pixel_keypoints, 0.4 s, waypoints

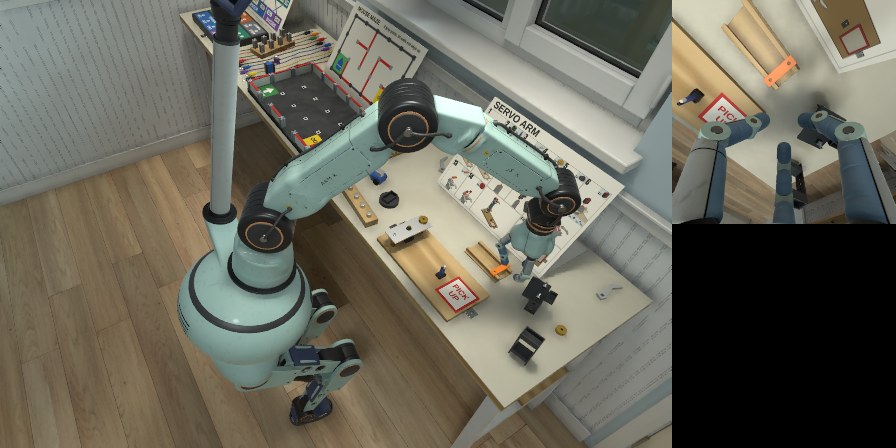R 430 101 1088, -2 65 76, 78 48 -39, 38, tips 0 -27 147, 23 13 147, -23 13 147. Base. Camera 1734, 2 -66 -75

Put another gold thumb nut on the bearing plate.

R733548459699593453725595472i500500500m500500500 B500500500
